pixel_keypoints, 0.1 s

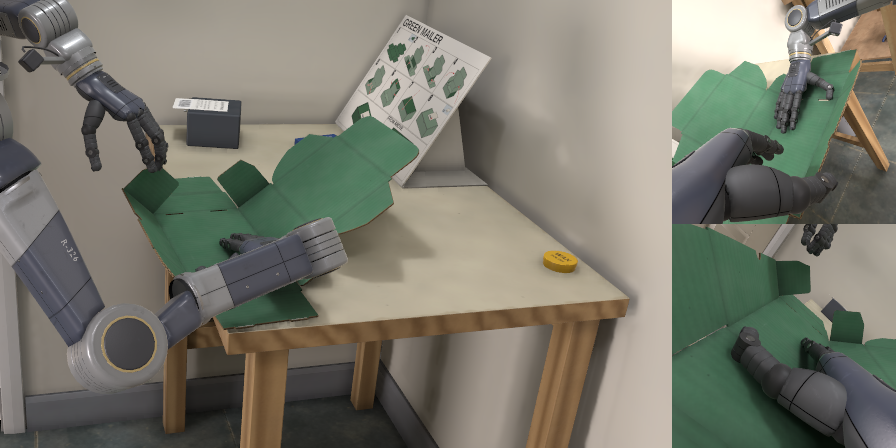R -134 111 1311, -23 74 64, -42 -67 62, 70, tips 94 65 66, 26 145 96, 4 156 99, -19 146 96, -42 122 86. L -347 -102 1350, -5 92 39, -97 -13 20, 59, tips 62 -33 116, 21 -107 124, 4 -109 125, -13 -108 121, -29 -105 102. Base. Camera 1389, 9 -91 -40

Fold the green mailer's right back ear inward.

R425530507422642505404593500t501497502i501493507m500492509r499496504l500497503 L288299492256406489328414497t455543508i500500501m500501500r501501501l501501501 B500500500
